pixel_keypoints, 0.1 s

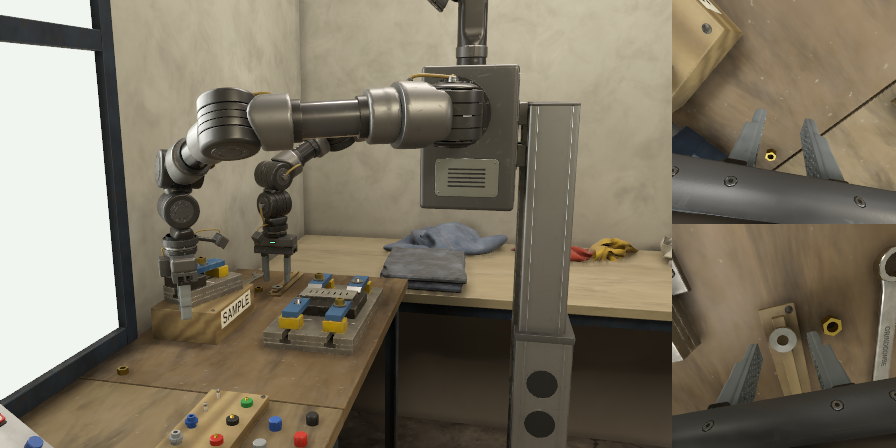R -164 149 1723, 1 98 20, -97 -4 24, 48. L -306 173 1259, 2 98 21, 32 20 -93, 37. Base. Camera 542, -1 -98 -21

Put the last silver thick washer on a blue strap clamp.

R439516500 L337543495344635496336622493 B500500500
